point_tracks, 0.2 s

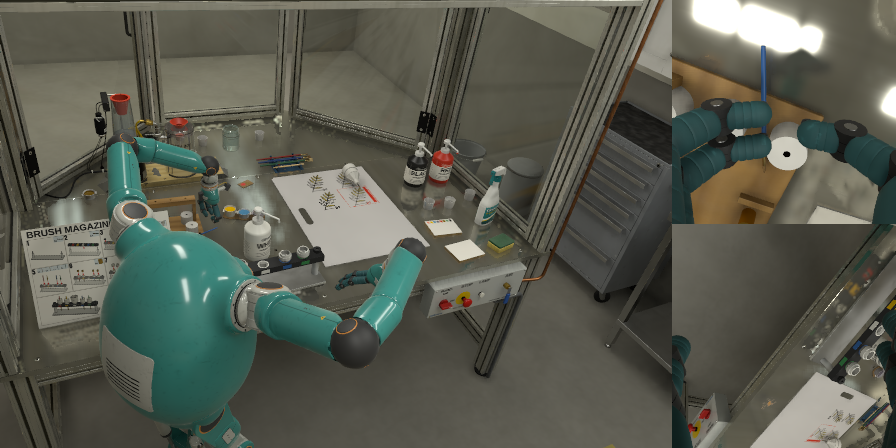R 74 196 1443, -41 55 73, -81 -59 -1, 126, tips 0 -75 146, 12 74 147, -12 74 147. L -462 -23 2061, -12 75 65, 61 57 -54, 15, tips 0 17 129, 12 -15 130, -12 -15 130. Base. Camera 1334, 11 -81 -58
0: (385.6, 276.3, 1.356)
1: (386.4, 315.2, 1.444)
2: (340.7, 282.2, 1.443)
3: (0.000, -0.075, 0.146)
4: (0.012, 0.074, 0.147)
5: (-0.012, 0.074, 0.147)
10: (208.8, 191.4, 1.983)
11: (212.2, 219.5, 2.052)
12: (207.6, 214.2, 2.071)
13: (0.000, 0.017, 0.129)
14: (0.012, -0.015, 0.130)
15: (-0.012, -0.015, 0.130)
base: (0.000, 0.000, 0.000)

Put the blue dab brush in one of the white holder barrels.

0: (385.6, 276.2, 1.357)
1: (386.4, 315.2, 1.445)
2: (340.7, 282.1, 1.443)
10: (209.6, 194.5, 2.008)
11: (212.9, 222.2, 2.077)
12: (208.3, 216.9, 2.096)
14: (0.012, -0.016, 0.130)
